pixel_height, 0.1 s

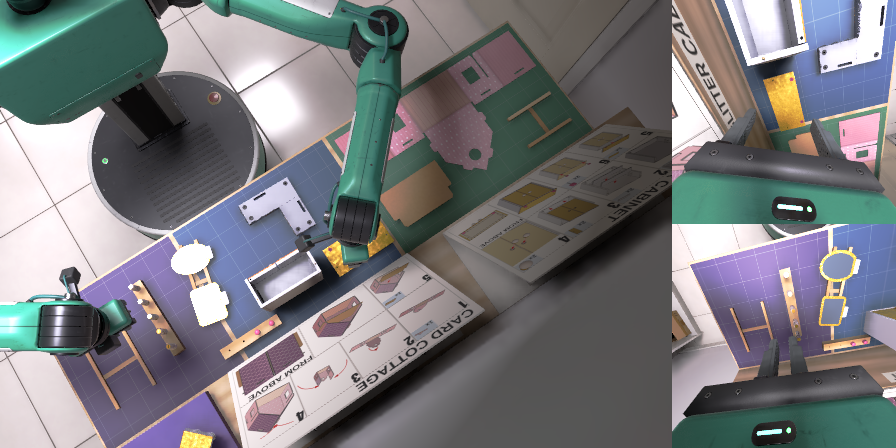R -412 1091 22, 1 100 1, 85 -1 53, 15. L 24 1140 196, -1 100 0, -14 0 99, 81. Base. Camera 1288, 0 98 20, 100 0 0

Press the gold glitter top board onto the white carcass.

R118328197 L356240111500466500500 B500500500
